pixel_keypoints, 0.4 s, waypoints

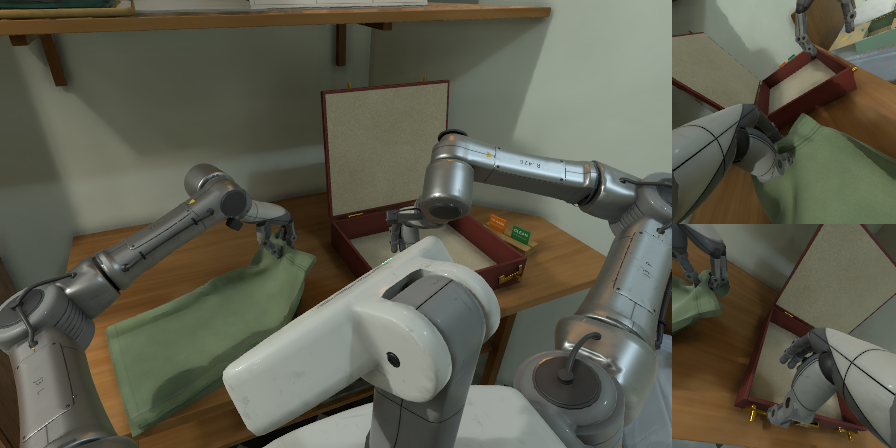R 140 70 864, -2 86 51, -16 -51 85, 69, tips 12 9 134, 25 93 136, 7 94 136, -11 94 131. L -127 65 952, 7 82 56, -82 37 -43, 0, tips 19 -49 131, 19 -67 135, 5 -63 134, -11 -60 132. Base. Camera 659, 1 -86 -52

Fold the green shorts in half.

R573472500574570497561530503t500500500i500500500m500499500r500500500 L431470489435541490446534493t503472484i502524490m500510495r500501500
